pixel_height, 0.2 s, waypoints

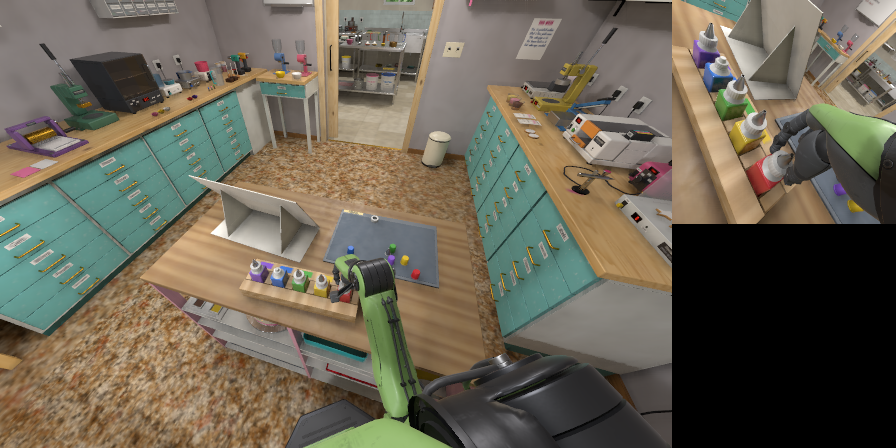R 25 592 331, 0 100 0, -33 0 94, 3, tips -3 34 124, 31 60 126, 7 45 69, -10 42 61. Base. Head -17 46. Camera 709, 0 72 70, 100 0 0

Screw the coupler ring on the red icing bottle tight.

R344283117500500500497t512506500i493492497m500500499r500500500 B500500500
